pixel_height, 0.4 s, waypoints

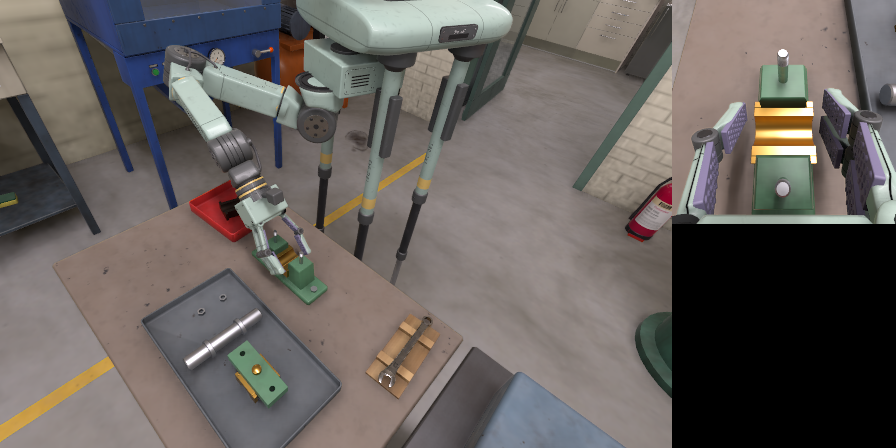R -49 561 485, 52 69 -49, -69 0 -72, 68. Base. Camera 620, 6 69 73, 100 -8 0

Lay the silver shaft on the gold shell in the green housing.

R289251076500500500501 B500500500
